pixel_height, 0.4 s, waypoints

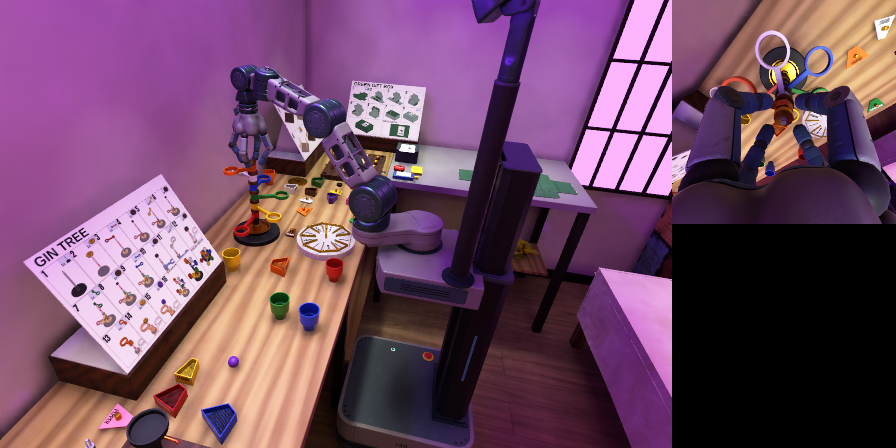R -261 505 1251, 0 100 1, 98 1 -19, 46, tips 0 -33 158, 33 0 157, 0 32 157, -33 0 158. Base. Camera 802, 2 51 86, 100 -4 0

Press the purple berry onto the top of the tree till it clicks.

R251156303500500500501t500500499i500500499m500500500r499500499 B500500500
